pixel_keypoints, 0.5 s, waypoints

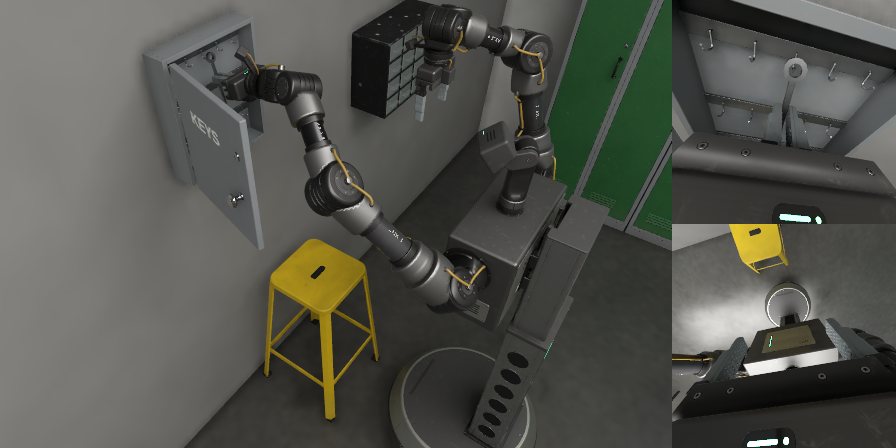R 240 -299 1326, 0 72 69, 59 -56 58, 110. L -293 -367 1322, -79 -25 56, 59 -56 58, 8. Camera 2110, 0 -72 -70

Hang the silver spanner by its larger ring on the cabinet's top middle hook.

R599256500 L414289506383279504378284508
